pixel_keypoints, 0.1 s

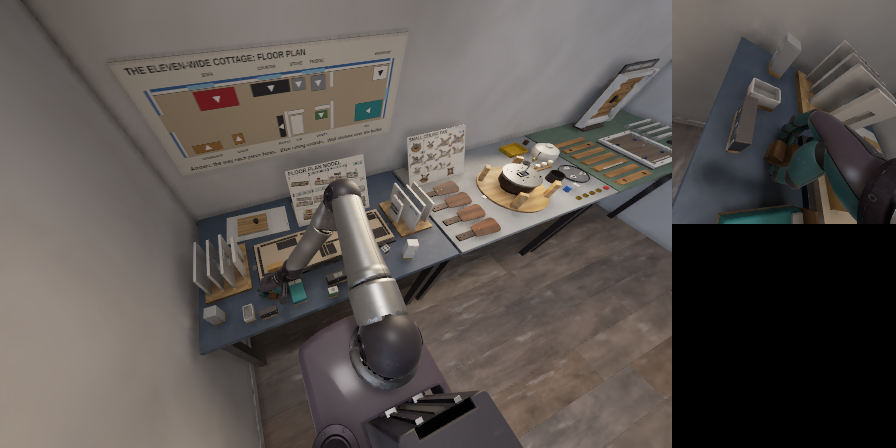R -268 299 951, 0 63 78, -100 0 -1, 41, tips 14 18 125, 24 75 125, 6 75 125, -10 40 66, -21 39 60. Base. Camera 943, 0 -62 -78

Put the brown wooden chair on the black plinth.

R430586500443603500431603500t501503500i500498500m500498500r500500500l500500500 B500500500
